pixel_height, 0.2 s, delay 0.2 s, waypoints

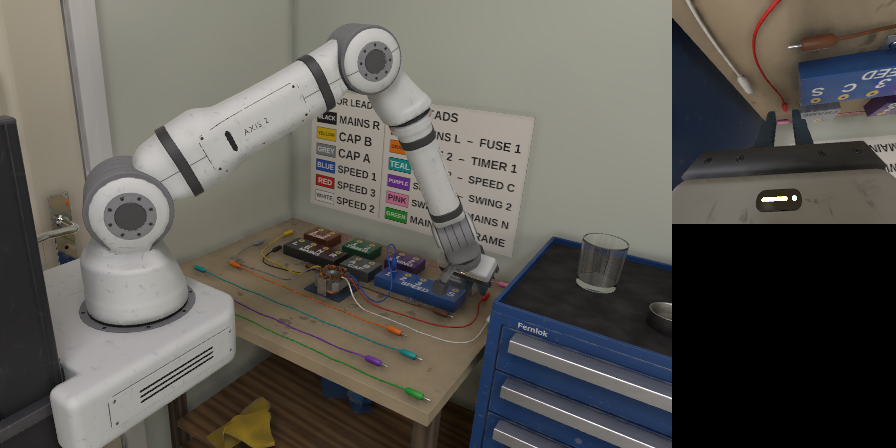R 323 545 1048, 40 77 50, -77 -1 64, 23. Base. Camera 602, 1 36 93, 100 -3 0

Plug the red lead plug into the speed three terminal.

R478285054 B500500500
